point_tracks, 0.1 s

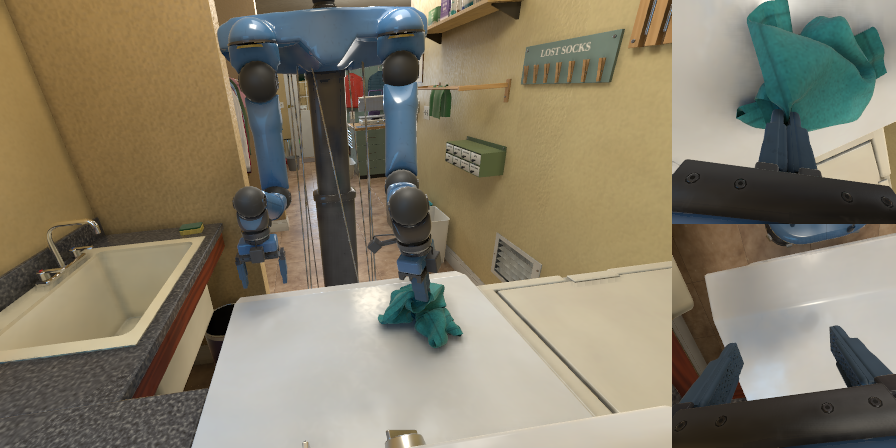R -191 150 836, 7 91 40, 99 -11 7, 94. L 195 156 697, 25 86 45, 53 -51 68, 5. Base. Camera 1478, -7 -91 -40
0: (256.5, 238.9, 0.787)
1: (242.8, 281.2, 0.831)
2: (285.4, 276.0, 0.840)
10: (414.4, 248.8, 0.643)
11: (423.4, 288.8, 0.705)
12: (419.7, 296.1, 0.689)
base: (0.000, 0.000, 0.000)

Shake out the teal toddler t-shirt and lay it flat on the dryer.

0: (256.5, 239.0, 0.787)
1: (242.8, 281.3, 0.831)
2: (285.4, 276.1, 0.840)
10: (415.2, 237.0, 0.646)
11: (423.1, 282.5, 0.697)
12: (420.3, 287.6, 0.682)
